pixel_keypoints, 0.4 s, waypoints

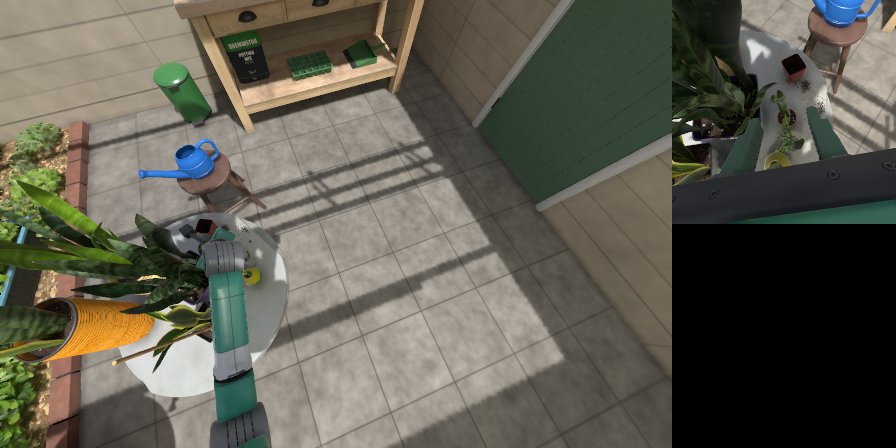R -374 62 674, -57 -6 82, 40 -89 21, 50. Camera 1505, 0 -36 -93

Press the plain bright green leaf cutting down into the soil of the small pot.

R392527444374550440396490463
